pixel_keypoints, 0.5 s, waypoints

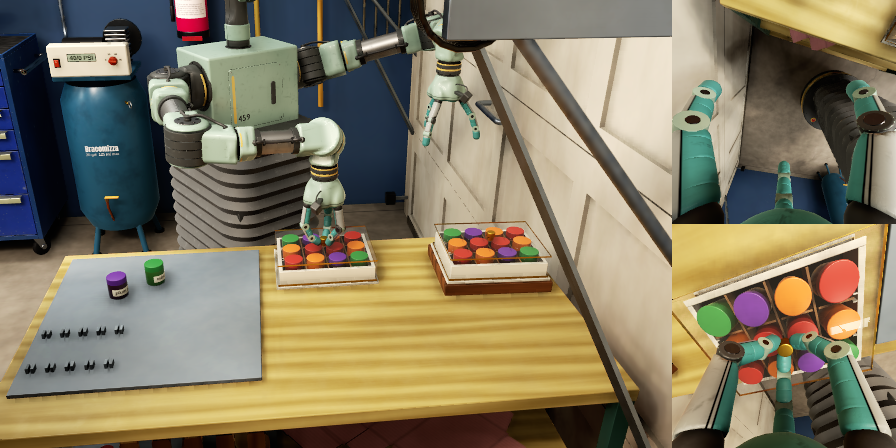R -26 33 1485, -1 90 44, -76 -29 58, 12, tips 0 -13 146, 13 8 146, -12 7 145. L 272 -232 1660, -1 89 45, -62 35 -70, 142, tips 0 82 147, 71 -41 147, -71 -41 147. Base. Camera 769, 0 -89 -45

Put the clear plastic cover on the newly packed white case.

R488449500494525500481518502t500497500i503501500m497501500 L609293500589375500621351500 B500500500
